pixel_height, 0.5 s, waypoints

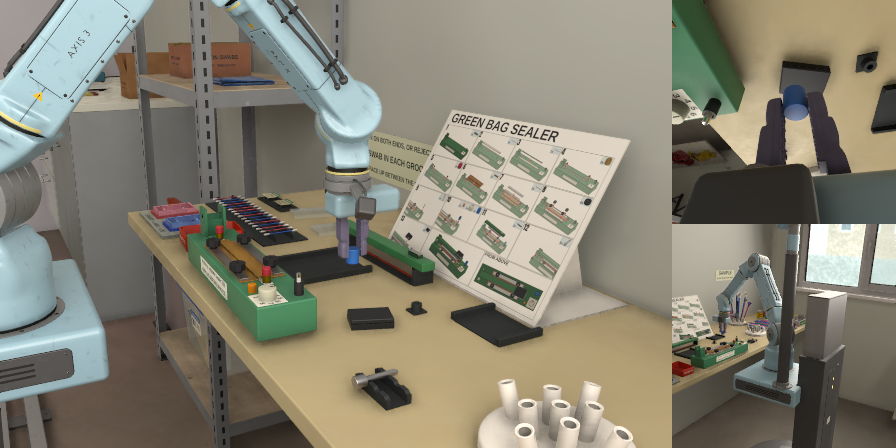R 17 310 937, 0 100 0, 89 0 45, 18. Base. Camera 417, 0 28 96, 100 0 0

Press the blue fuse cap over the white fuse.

R294247125500505500482 B500500500
